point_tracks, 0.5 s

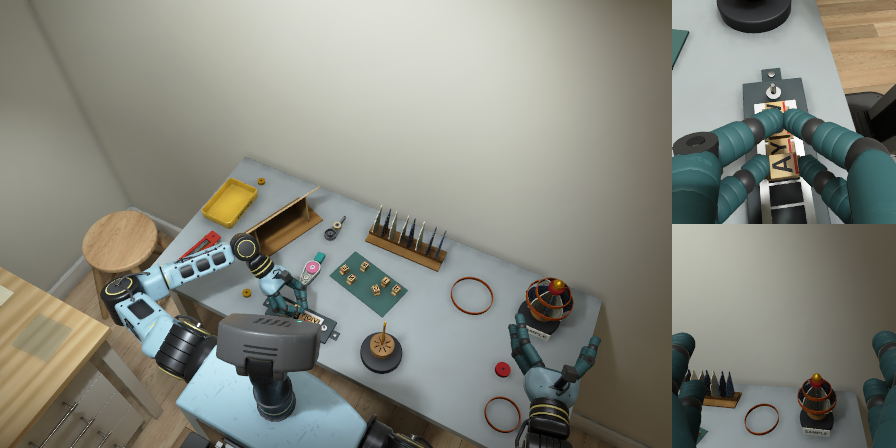R 387 202 976, 30 -71 64, 95 28 -13, 112, tips 19 -66 131, 19 66 131, -19 66 131, -19 -66 131. L -99 221 1452, 60 74 29, -58 66 -47, 0, tips 19 6 130, 19 -7 130, -19 -16 131, -19 17 131. Base. Camera 1366, -1 -60 -80
0: (548.8, 397.8, 0.900)
1: (515.3, 324.9, 0.985)
2: (589.5, 347.5, 0.967)
3: (0.019, -0.066, 0.131)
4: (0.019, 0.066, 0.131)
5: (-0.019, 0.066, 0.131)
6: (-0.019, -0.066, 0.131)
10: (268.6, 274.1, 1.418)
11: (295.2, 309.3, 1.447)
12: (299.8, 303.7, 1.457)
13: (0.019, 0.006, 0.130)
14: (0.019, -0.007, 0.130)
15: (-0.019, -0.016, 0.131)
16: (-0.019, 0.017, 0.131)
base: (0.000, 0.000, 0.000)

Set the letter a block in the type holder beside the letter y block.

0: (548.8, 397.8, 0.900)
1: (515.3, 325.0, 0.985)
2: (589.5, 347.6, 0.967)
10: (269.0, 275.5, 1.425)
11: (295.5, 310.6, 1.455)
12: (300.2, 304.9, 1.464)
13: (0.019, 0.004, 0.129)
14: (0.019, -0.004, 0.129)
15: (-0.019, -0.010, 0.130)
16: (-0.019, 0.012, 0.130)
